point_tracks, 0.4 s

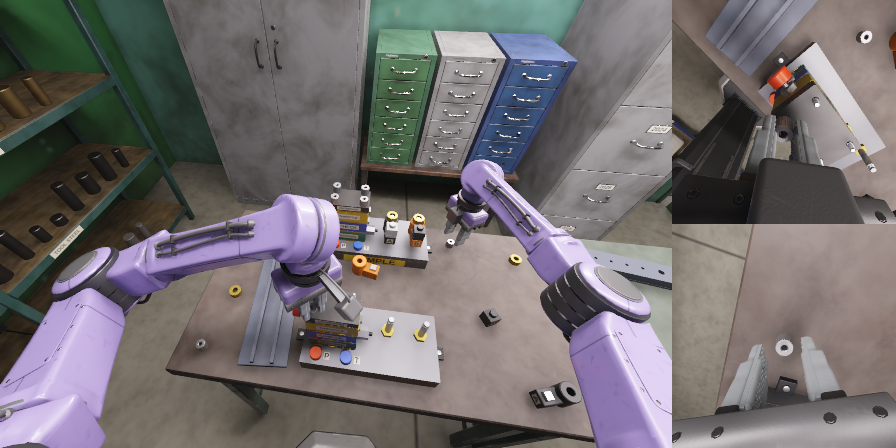R 340 33 804, 1 67 74, 36 69 -63, 36. L -44 146 494, -1 67 74, 85 -39 36, 19. Base. Camera 669, 0 -67 -74
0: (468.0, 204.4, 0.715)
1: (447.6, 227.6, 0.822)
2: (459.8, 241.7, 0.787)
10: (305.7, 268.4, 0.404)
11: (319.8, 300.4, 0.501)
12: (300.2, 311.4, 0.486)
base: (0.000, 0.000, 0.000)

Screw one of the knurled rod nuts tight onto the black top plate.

0: (467.7, 204.4, 0.713)
1: (447.3, 227.6, 0.820)
2: (459.6, 241.8, 0.784)
10: (305.0, 269.0, 0.405)
11: (316.0, 303.8, 0.497)
12: (305.4, 308.5, 0.492)
base: (0.000, 0.000, 0.001)
